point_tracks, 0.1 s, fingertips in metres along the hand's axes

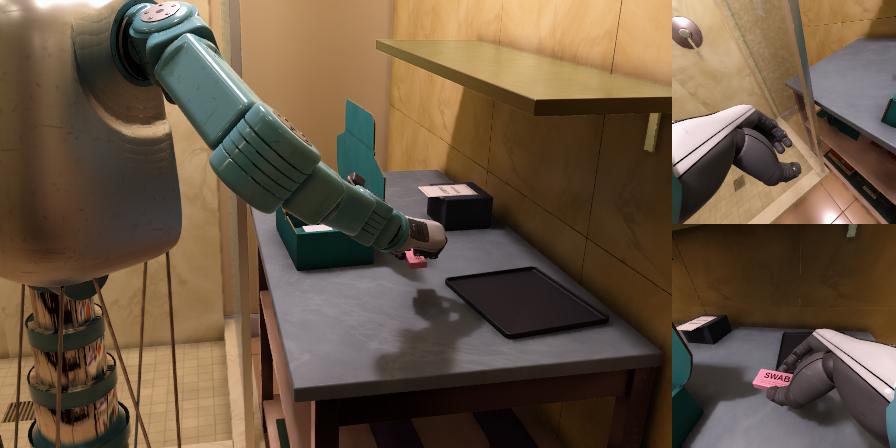R 135 51 1175, -3 42 91, 100 -5 6, 14, tips 15 26 125, 15 65 126, 7 45 65. L -365 -94 1428, 35 89 28, 2 29 -96, 26, tips 15 -26 124, 21 -67 125, 4 -67 125. Base. Camera 526, 1 -94 -34
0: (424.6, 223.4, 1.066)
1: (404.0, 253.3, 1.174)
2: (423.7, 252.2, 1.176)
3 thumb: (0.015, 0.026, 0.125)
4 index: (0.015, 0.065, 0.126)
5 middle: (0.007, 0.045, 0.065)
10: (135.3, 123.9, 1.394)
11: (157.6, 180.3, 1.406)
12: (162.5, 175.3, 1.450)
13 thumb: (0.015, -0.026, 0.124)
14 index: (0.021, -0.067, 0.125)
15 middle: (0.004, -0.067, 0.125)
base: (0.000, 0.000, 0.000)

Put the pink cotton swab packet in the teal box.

0: (399.9, 210.2, 1.083)
1: (381.1, 240.7, 1.190)
2: (392.2, 239.4, 1.193)
3 thumb: (0.016, 0.036, 0.122)
4 index: (0.017, 0.055, 0.123)
5 middle: (0.007, 0.045, 0.063)
10: (135.4, 123.7, 1.394)
11: (157.7, 180.1, 1.406)
12: (162.6, 175.0, 1.450)
15 middle: (0.004, -0.068, 0.125)
